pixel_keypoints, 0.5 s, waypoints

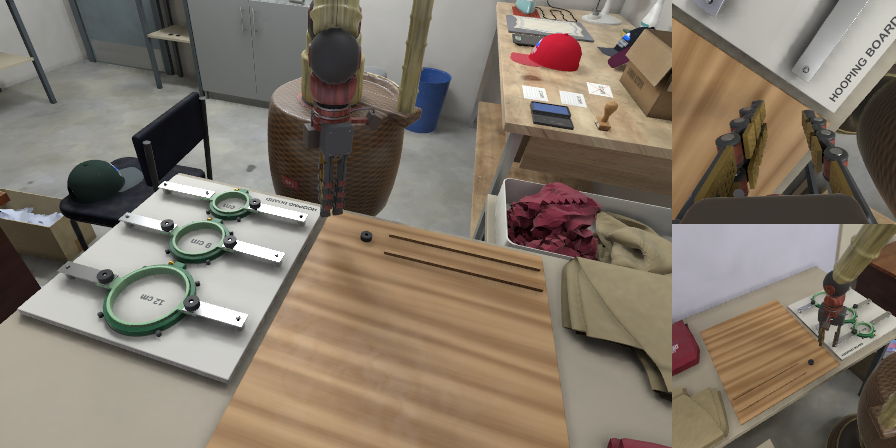R -17 -49 787, -5 77 63, -33 -61 72, 38. Base. Camera 559, 4 -77 -64

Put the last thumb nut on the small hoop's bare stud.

R534406496542490514515478480 B500500500
